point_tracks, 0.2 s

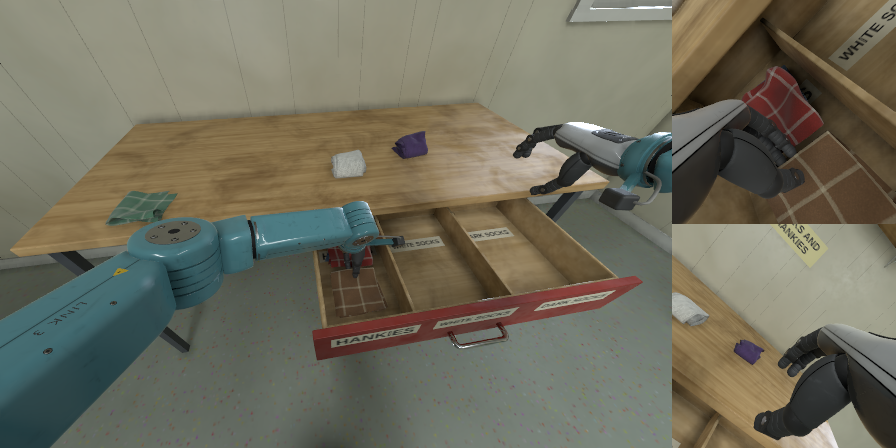R 359 -99 446, -8 26 96, -15 -96 25, 59, tips 15 10 124, 21 84 125, 4 84 125. L 47 119 637, 5 87 49, 16 48 -86, 16, tips 15 -31 125, 21 -62 125, 4 -62 125. Base. Head 0 45. Camera 1227, 0 -71 -71
0: (604.5, 127.6, 0.331)
1: (537.1, 189.2, 0.436)
2: (522.0, 150.4, 0.456)
3: (0.015, 0.010, 0.124)
4: (0.021, 0.084, 0.125)
5: (0.004, 0.084, 0.125)
10: (352.1, 228.9, 0.579)
11: (354.3, 272.4, 0.622)
12: (351.3, 263.7, 0.653)
13: (0.015, -0.031, 0.125)
14: (0.021, -0.062, 0.125)
15: (0.004, -0.062, 0.125)
base: (0.000, 0.000, 0.000)
head: (-0.002, 0.784)

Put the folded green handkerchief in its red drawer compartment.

0: (604.5, 127.6, 0.331)
1: (537.1, 189.3, 0.436)
2: (521.9, 150.3, 0.456)
3: (0.015, 0.009, 0.124)
4: (0.021, 0.085, 0.125)
5: (0.004, 0.085, 0.125)
10: (352.2, 228.6, 0.577)
11: (354.6, 273.0, 0.619)
12: (350.7, 261.4, 0.659)
13: (0.015, -0.027, 0.124)
14: (0.021, -0.066, 0.125)
15: (0.004, -0.067, 0.125)
